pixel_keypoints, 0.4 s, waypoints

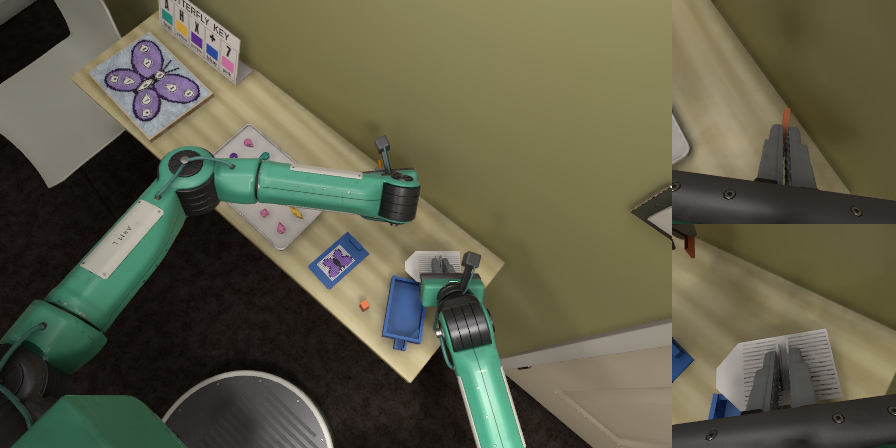R 215 85 951, 0 -40 91, 100 0 0, 11. L 101 -115 1024, -6 -34 94, 100 -9 3, 4. Base. Camera 1006, 0 -35 -94

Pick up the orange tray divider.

R627615495590576491598570494 L553442500548421500540422500 B500500500
